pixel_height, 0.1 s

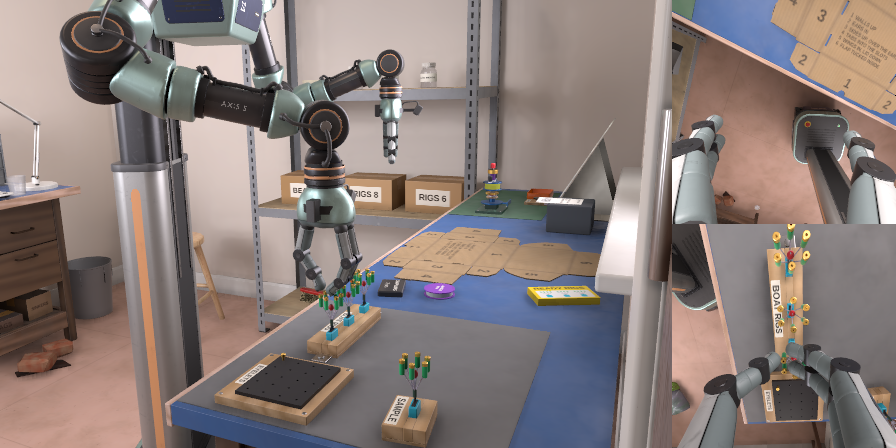R -21 286 871, -1 100 0, 90 1 -45, 7, tips 0 -13 146, 12 10 146, -12 12 147. L 141 180 1608, 0 100 0, -6 0 -100, 126, tips 0 75 145, 12 -74 147, -12 -74 147. Base. Camera 389, -1 22 98, 100 3 0

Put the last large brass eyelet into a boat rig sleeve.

R326280104500500500501t500500500i500502501m500500500 L390154209500500500500 B500500500
